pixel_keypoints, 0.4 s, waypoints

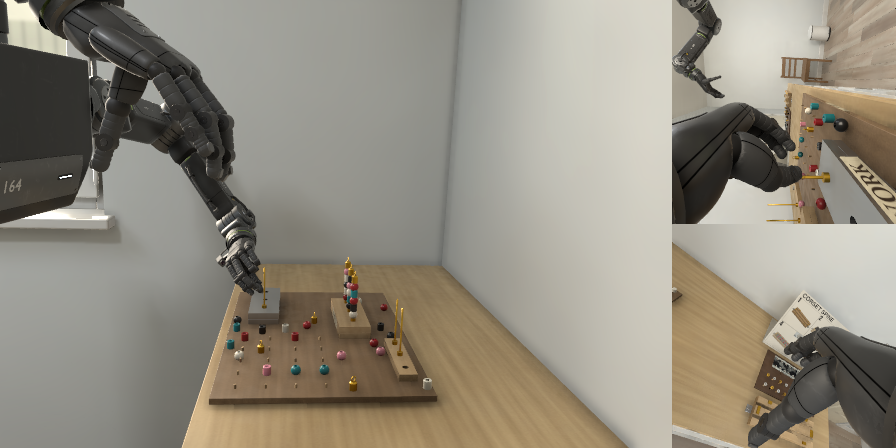R -138 -49 415, -4 98 20, 100 5 -8, 81, tips 13 -10 103, 18 89 104, 3 90 105, -11 90 102, -24 88 86. L -161 128 1050, 59 75 -29, 31 13 94, 16, tips 12 -25 105, 20 -54 106, 5 -53 105, -8 -34 55, -18 -33 50. Base. Camera 416, 3 -98 -20

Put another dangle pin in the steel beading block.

R322167497265404498388412498t500500500i500500500 L393537403432612405422613395t500500500i500499501m500500500r500500500l500500500 B500499500
